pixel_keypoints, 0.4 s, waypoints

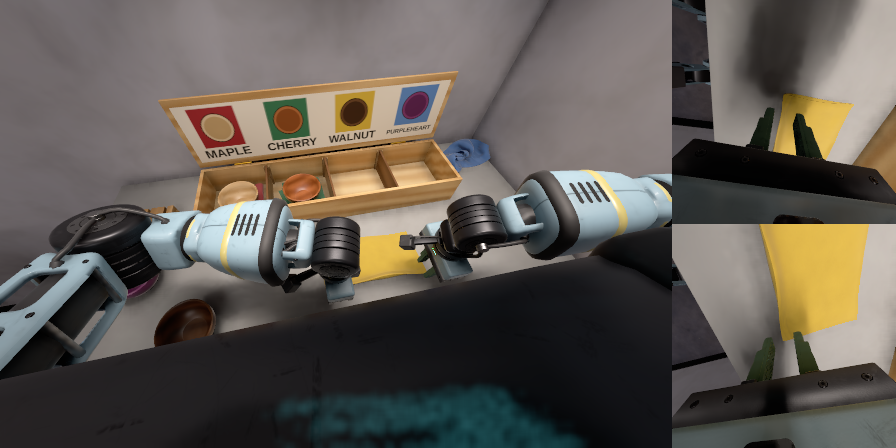R 215 101 534, -1 48 87, -20 -86 47, 28. L -2 134 510, -2 48 88, -19 -86 47, 28. Base. Head -11 55. Camera 549, 0 -57 -82

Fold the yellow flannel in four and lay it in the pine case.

R598515506587569490573540500 L453545442460565449466600432 B500500500
